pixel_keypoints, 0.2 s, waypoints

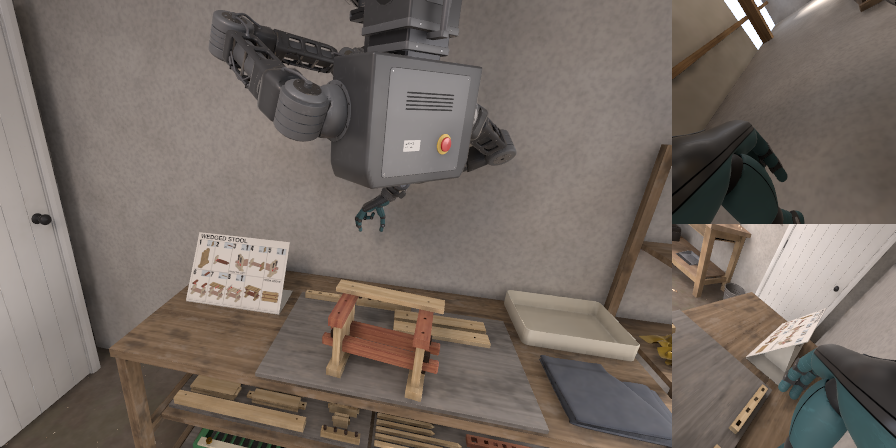R 139 17 1365, -3 94 33, -100 -5 5, 67, tips 15 6 124, 24 88 126, 6 88 125, -10 40 66. L 166 -582 1205, 22 -33 92, -88 34 33, 22, tips 16 -21 124, 15 -72 125, 7 -43 74, -10 -40 66. Base. Camera 842, 4 -94 -34

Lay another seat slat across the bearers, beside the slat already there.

R535463502546507500522506503t500500500i500501500m500500500r500500499 L542246500 B500500500
